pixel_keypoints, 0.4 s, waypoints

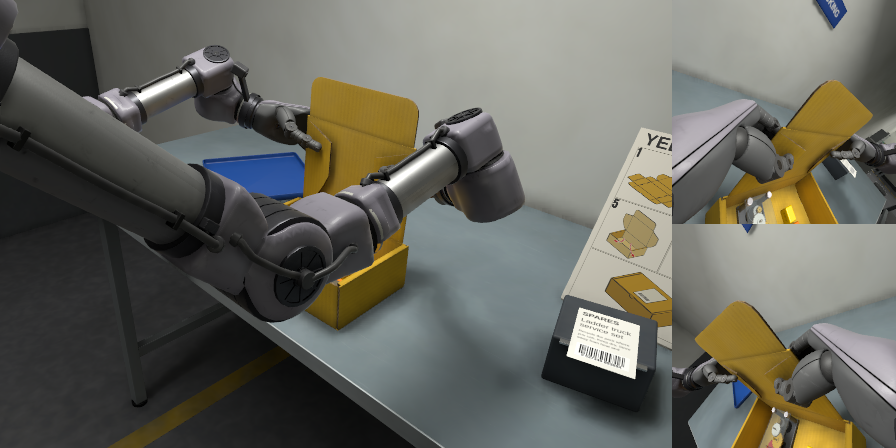R 82 -85 857, -81 3 58, 54 -32 77, 7, tips 15 39 122, 22 61 124, 5 61 124, -12 60 122, -31 60 109. L -28 -137 945, 54 67 -51, -79 20 -57, 5, tips 15 -40 122, 22 -60 124, 5 -60 124, -12 -58 121, -31 -60 110. Base. Camera 1317, 4 -88 -47

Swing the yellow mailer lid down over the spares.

R612409487539425496546418489t502514494i499489496m500495498r500496499l500499500 L438325489469386496479382491t502487495i499509497m500503499r500503499l500501500 B500500500
